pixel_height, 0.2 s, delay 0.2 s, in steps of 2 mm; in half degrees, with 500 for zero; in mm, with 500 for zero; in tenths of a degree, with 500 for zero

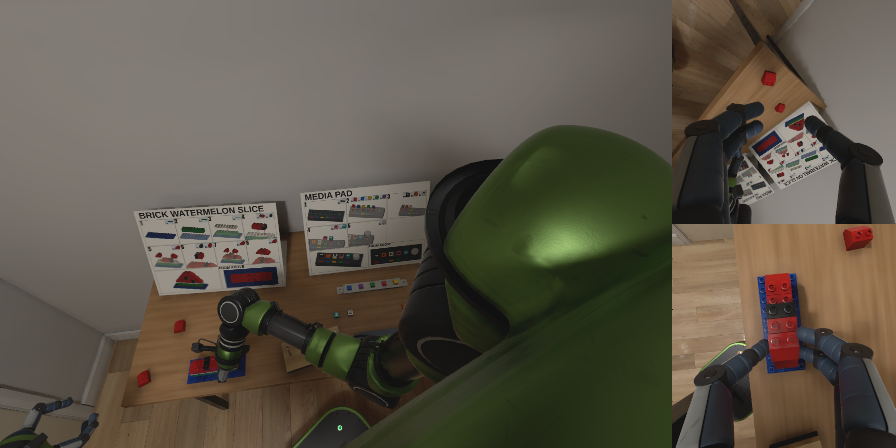R -310 882 211, -43 90 1, -11 -6 99, 26, tips 0 -22 144, 12 22 146, -12 21 147. L -560 770 76, -2 77 64, -73 -45 51, 45, tips 0 32 145, 12 -30 147, -12 -31 147. Base. Camera 1815, 0 79 61, 100 0 0

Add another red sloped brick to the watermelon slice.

R222361460500500500485t500517494i500486496m500485495 L075413522t500501500i500500500m500500500 B500500500
